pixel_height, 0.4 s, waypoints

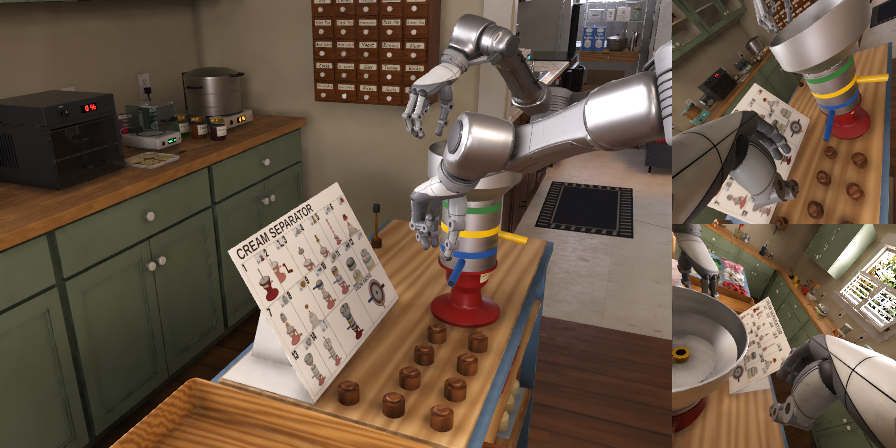R 200 293 1343, -5 100 -2, -90 -6 -42, 36, tips 14 24 134, 26 77 135, 7 77 135, -11 43 71. L 167 410 963, -1 100 0, 42 0 -91, 39, tips 14 -23 134, 26 -79 136, 7 -79 135, -11 -43 71. Base. Camera 679, -1 35 93, 100 2 0

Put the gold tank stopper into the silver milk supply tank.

R401162285501501498499t500500500i500501500m500500500r500500500 L439245269500500500499t500500500i500501499m500500500r500500500 B500500500
